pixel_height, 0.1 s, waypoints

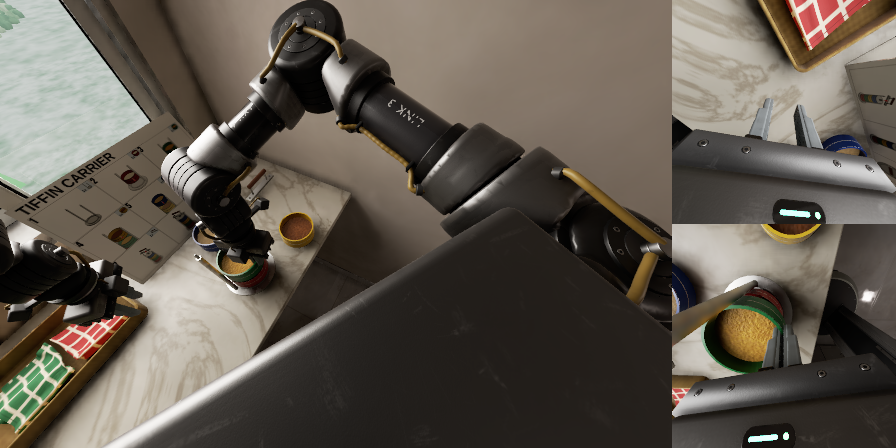R -199 530 232, 0 100 -1, 98 0 -19, 2. L -467 534 124, 0 100 0, -32 0 95, 30. Base. Camera 647, 0 84 54, 100 0 0

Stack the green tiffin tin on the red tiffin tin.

R257260102500501500520 L132303114500500500500 B500500500
